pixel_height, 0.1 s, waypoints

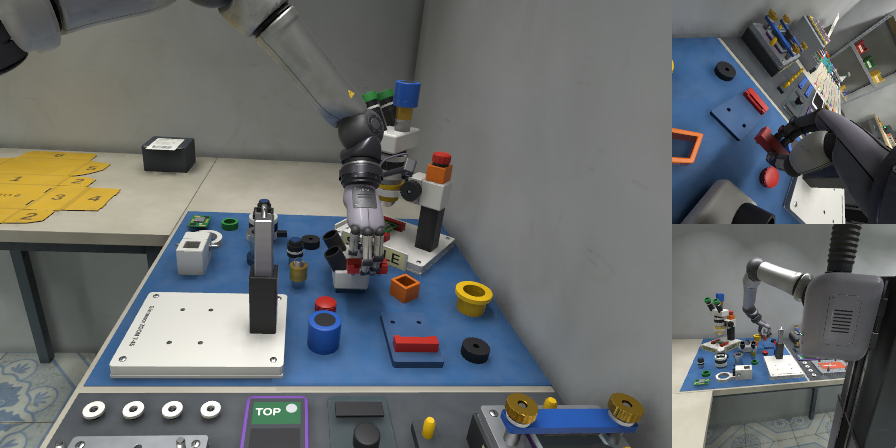R 68 323 572, 0 100 0, 7 0 -100, 14, tips 13 26 104, 20 53 105, 6 53 105, -9 35 48. Base. Camera 413, 3 42 91, 100 -7 0

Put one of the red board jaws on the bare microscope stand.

R310242113500499500486t501511497i499495499m500494498r500501499 B500500500
